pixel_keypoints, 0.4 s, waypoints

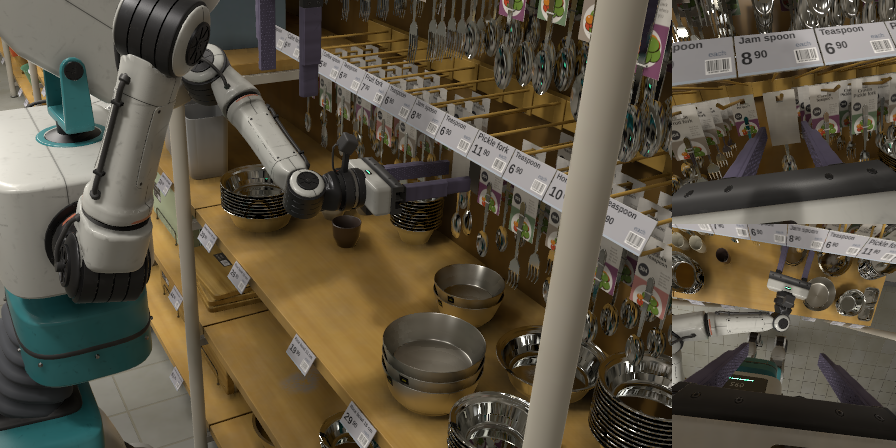R -69 -211 1099, -2 89 45, 46 41 -78, 128. L 193 -80 1308, 94 -13 32, 34 43 -84, 63. Camera 829, 2 -89 -45

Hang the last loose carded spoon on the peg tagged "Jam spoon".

R450146500 L513442498591444498570415498
